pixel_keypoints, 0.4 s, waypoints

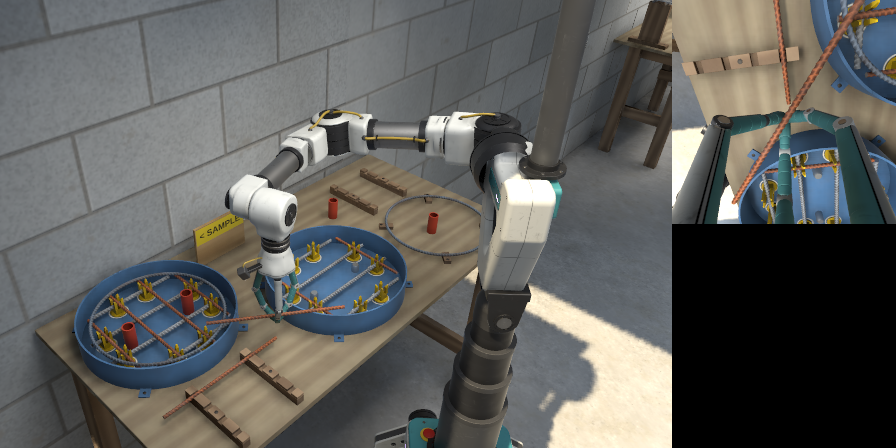R -132 210 1393, -4 82 57, -18 -57 80, 0, tips 0 -3 199, 4 4 199, -4 4 199. Base. Camera 1073, 4 -82 -57

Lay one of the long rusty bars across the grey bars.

R466538556462605550467592557t500514494i483489491m517489492 B500500500
